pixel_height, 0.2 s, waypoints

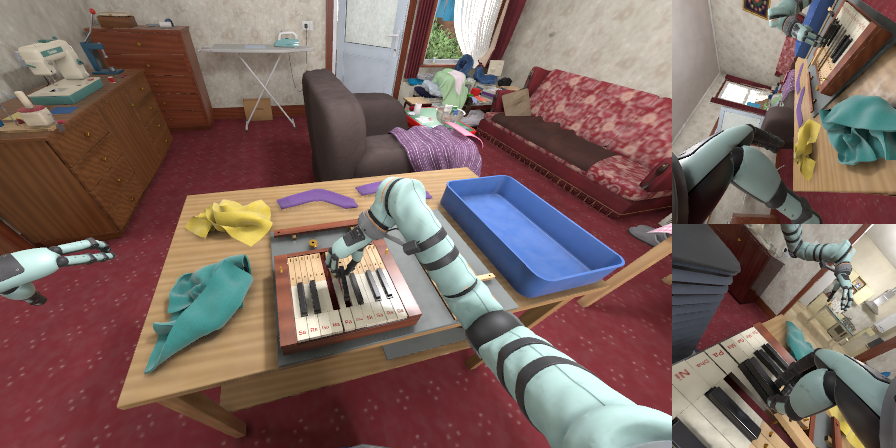R 32 438 311, -4 100 -3, -96 -5 -26, 6, tips 14 31 104, 19 50 106, 4 48 106. L -397 333 217, -20 87 46, -64 24 -73, 81, tips 13 10 103, 18 -89 104, 3 -90 105. Base. Head -12 33. Camera 547, 3 69 73, 100 -4 0

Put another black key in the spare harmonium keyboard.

R342271106500500500494t499511496i500496499m500494498 L073275214500500500500t500500500i500500500m500500500 B500500500 E501500
